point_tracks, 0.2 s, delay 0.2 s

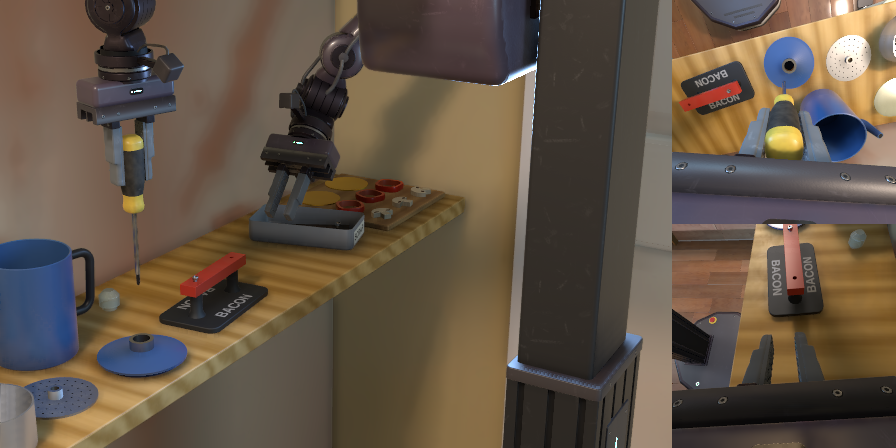R -85 -22 1703, -31 86 -40, -91 -14 39, 22. L -254 -64 1377, 0 94 34, -76 22 -62, 28. Base. Camera 1500, 1 -94 -33
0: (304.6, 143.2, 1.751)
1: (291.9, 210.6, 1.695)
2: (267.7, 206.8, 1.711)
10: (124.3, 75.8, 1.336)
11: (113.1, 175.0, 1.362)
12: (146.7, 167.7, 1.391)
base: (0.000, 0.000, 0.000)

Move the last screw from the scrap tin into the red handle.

0: (334.9, 136.2, 1.833)
1: (324.0, 200.3, 1.777)
2: (300.6, 196.8, 1.793)
10: (124.4, 75.5, 1.336)
11: (123.1, 172.6, 1.370)
12: (137.2, 169.5, 1.383)
